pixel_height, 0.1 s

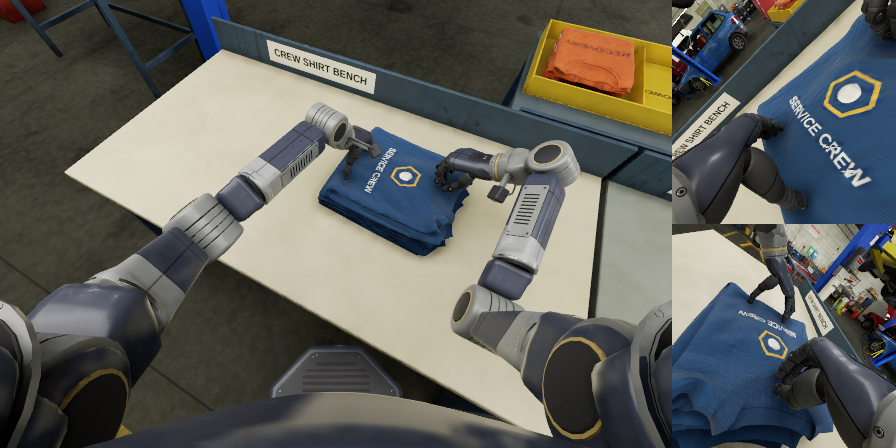R 268 578 441, -17 98 10, -66 -19 72, 3, tips 15 38 124, 21 56 125, 4 56 125, -13 56 122, -27 58 110. L 59 604 539, 1 100 0, -57 1 -82, 96, tips 15 9 123, 21 -106 124, 4 -106 125, -13 -107 121, -28 -103 103. Base. Head 0 60. Camera 684, 0 87 50, 100 0 0

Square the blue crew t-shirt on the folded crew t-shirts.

R441187103500501500499t500500500i500500500m500500500r500500500l500499500 L356162078500500500500t500499500i500500500m500498500r500500500l500500499 B500500500
